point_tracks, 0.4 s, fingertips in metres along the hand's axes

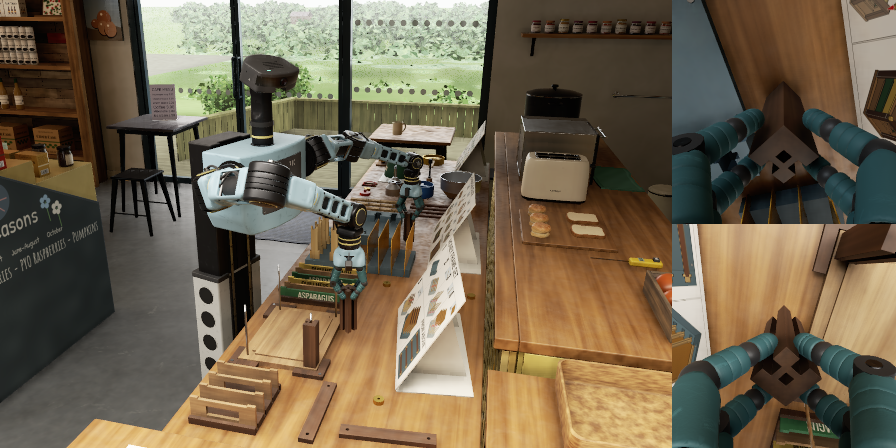R 34 182 1559, 0 94 35, -100 -1 3, 10, tips 19 -12 130, 19 14 131, -19 13 130, -19 -11 131. L 299 -37 2346, 0 94 34, 87 17 -46, 27, tips 19 21 131, 19 -22 131, -19 -22 131, -19 23 131. Base. Camera 1676, 0 -94 -35
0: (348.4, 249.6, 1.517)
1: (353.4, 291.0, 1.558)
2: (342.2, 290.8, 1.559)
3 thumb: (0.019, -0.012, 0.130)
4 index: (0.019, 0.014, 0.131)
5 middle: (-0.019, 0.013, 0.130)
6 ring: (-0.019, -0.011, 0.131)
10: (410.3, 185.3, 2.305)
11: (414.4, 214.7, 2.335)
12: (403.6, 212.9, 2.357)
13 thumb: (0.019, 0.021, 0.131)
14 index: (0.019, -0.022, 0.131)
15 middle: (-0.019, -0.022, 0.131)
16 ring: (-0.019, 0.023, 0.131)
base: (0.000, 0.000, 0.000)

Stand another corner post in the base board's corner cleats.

0: (348.4, 249.6, 1.517)
1: (351.5, 290.9, 1.558)
2: (344.1, 290.8, 1.559)
3 thumb: (0.018, 0.000, 0.125)
4 index: (0.019, -0.004, 0.122)
5 middle: (-0.019, -0.004, 0.123)
6 ring: (-0.019, 0.006, 0.122)
10: (410.2, 185.3, 2.305)
11: (412.7, 214.5, 2.339)
12: (405.2, 213.2, 2.354)
13 thumb: (0.019, 0.013, 0.131)
14 index: (0.019, -0.014, 0.131)
15 middle: (-0.019, -0.014, 0.131)
16 ring: (-0.019, 0.016, 0.131)
